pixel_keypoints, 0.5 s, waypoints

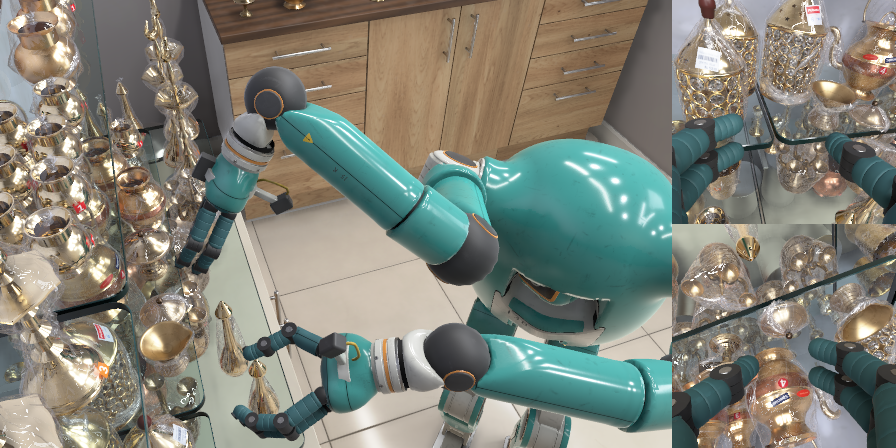R -188 34 779, -51 76 40, 12 52 -84, 36, tips 0 -27 146, 12 26 147, -12 26 147. L -97 185 685, -96 18 19, -1 -78 63, 59, tips 0 39 145, 12 -37 146, -12 -37 146. Camera 670, 0 -71 -70

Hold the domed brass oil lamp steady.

R384459508343544503333574506t500500500i500500500m500500500 L494693575406645567391732559t500499500i500500500m500500500
